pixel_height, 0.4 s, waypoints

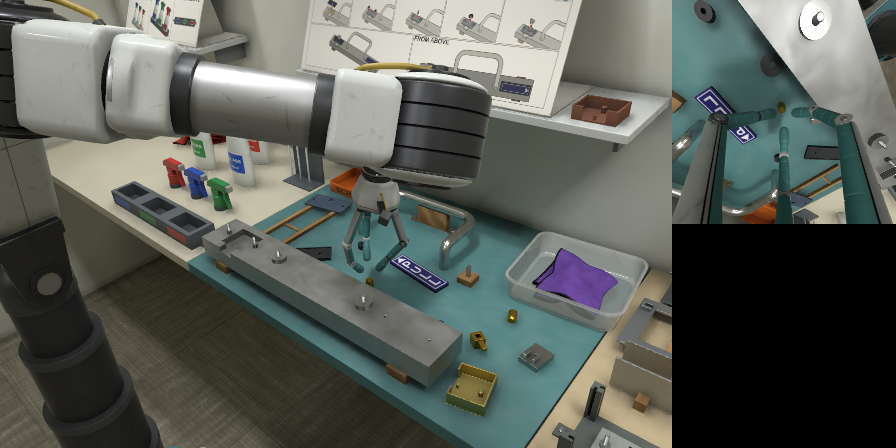R 18 607 840, -11 99 10, -91 -15 39, 27, tips 0 -20 199, 18 10 200, -17 10 200. Base. Camera 672, -4 52 85, 100 8 0

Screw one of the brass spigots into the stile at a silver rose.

R368260068497434487499t500500500i500500500m500500500
